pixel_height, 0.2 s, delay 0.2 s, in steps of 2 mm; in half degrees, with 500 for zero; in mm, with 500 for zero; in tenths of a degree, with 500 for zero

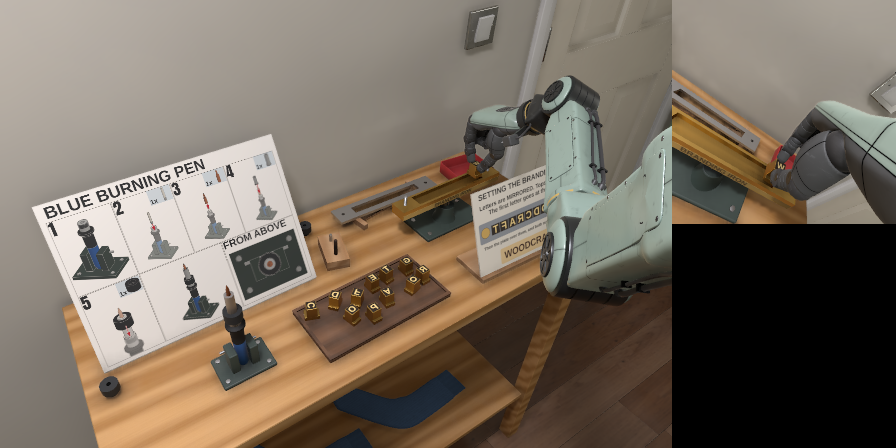R 293 582 918, -7 98 19, -47 -20 86, 4, tips 19 40 148, 21 72 150, 8 54 76, -14 52 68. Base. Camera 1532, -1 63 77, 100 2 0

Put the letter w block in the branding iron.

R476160475509502500496t503514496i502485495m500500500r500500500 B500500500
